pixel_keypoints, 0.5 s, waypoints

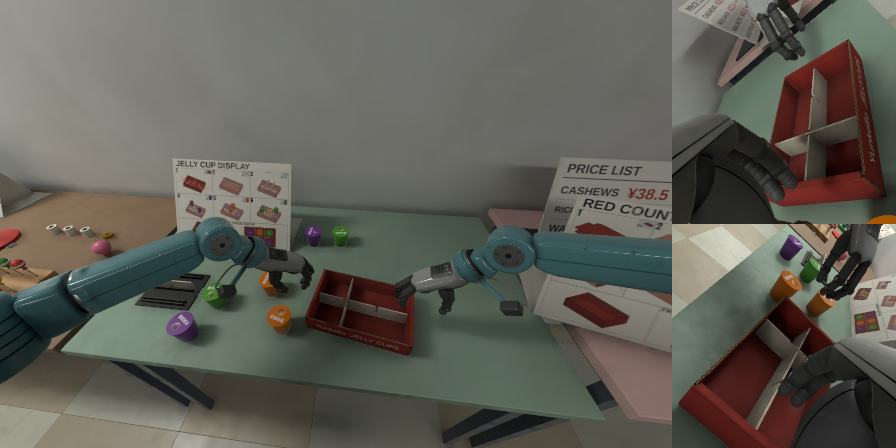R 200 189 518, 5 78 63, -96 -13 24, 72, tips 15 3 125, 21 90 126, 4 90 125. L -103 154 553, 5 74 68, -95 24 -20, 30, tips 15 -24 124, 21 -69 125, 4 -69 126. Base. Camera 1385, 0 -77 -64

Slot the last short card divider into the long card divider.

R597570500608627498563612502t500500500i500500500m499500500 L364532546376588528394565564t500500500i500499500m500500500 B500500500
